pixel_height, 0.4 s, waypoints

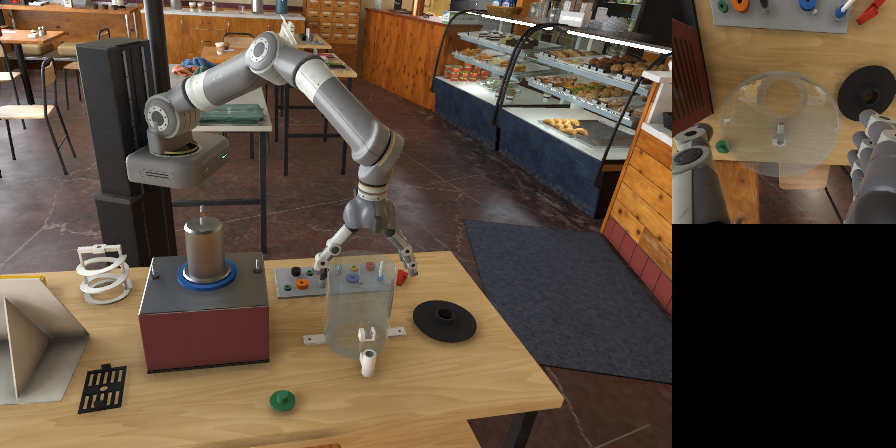R 100 582 910, 0 100 0, 98 0 20, 152, tips 0 -105 168, 30 104 170, 0 103 170, -30 104 170. Base. Camera 787, 3 47 88, 100 -6 0

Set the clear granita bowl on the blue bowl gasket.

R364268198500499500500t500500500i500500500m500500500r500500500 B500500500
